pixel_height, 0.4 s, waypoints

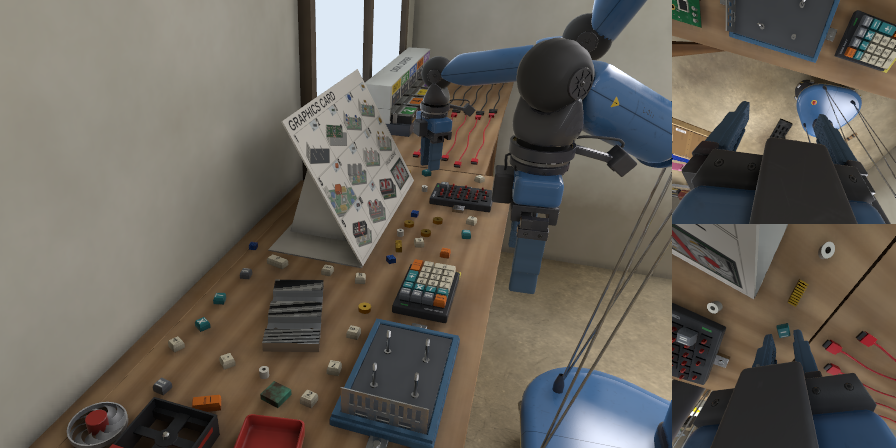R 236 531 1336, 0 100 0, -37 0 93, 28. L 227 363 597, 0 100 0, 26 0 97, 94. Base. Camera 564, 0 47 88, 100 0 0

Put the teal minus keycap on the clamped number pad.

R428168016500498500500 L521258200 B500500500
